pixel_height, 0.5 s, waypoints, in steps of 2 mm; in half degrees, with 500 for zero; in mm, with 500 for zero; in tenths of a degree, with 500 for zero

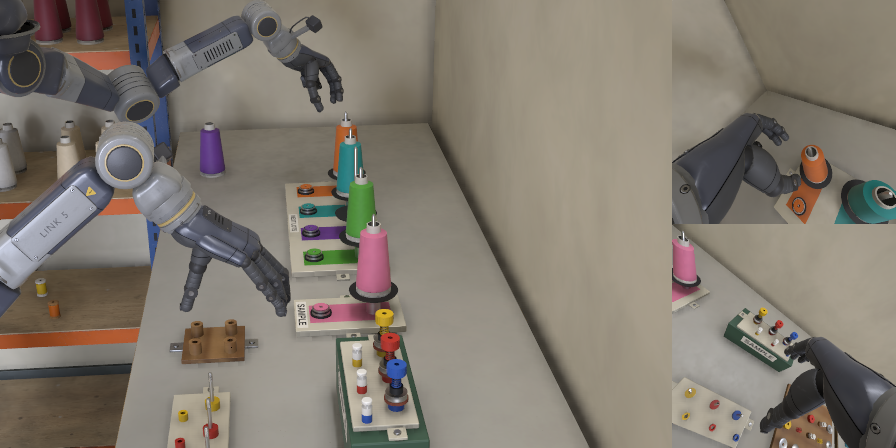R -138 607 1103, 0 100 0, 100 0 7, 96, tips 15 -12 123, 21 106 124, 4 106 125, -13 107 122, -28 104 102. L -26 640 2047, 30 94 -16, -50 1 -87, 55, tips 15 -12 125, 23 -81 126, 6 -82 125, -10 -40 64, -22 -40 58. Base. Camera 1693, -1 41 91, 100 1 0

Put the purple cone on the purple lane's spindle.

R232300544t500500500 L257093525499452500499t500501500i500500500m500500500r500500502l501501502 B500500500
